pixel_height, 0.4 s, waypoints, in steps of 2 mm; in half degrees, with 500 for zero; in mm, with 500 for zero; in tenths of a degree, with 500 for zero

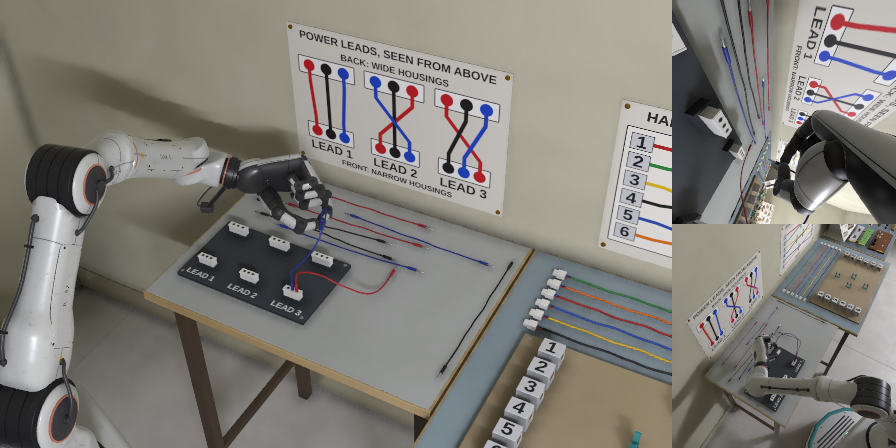R -93 1130 1353, 64 40 -66, 72 -1 69, 0, tips 24 56 155, 26 76 157, 9 64 89, -14 61 79, -31 59 72. Base. Camera 2030, -4 64 77, 100 6 0

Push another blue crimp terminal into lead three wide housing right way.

R327240431499497501500t502513493i502487493m500499501r499500500l500500500 B501500500
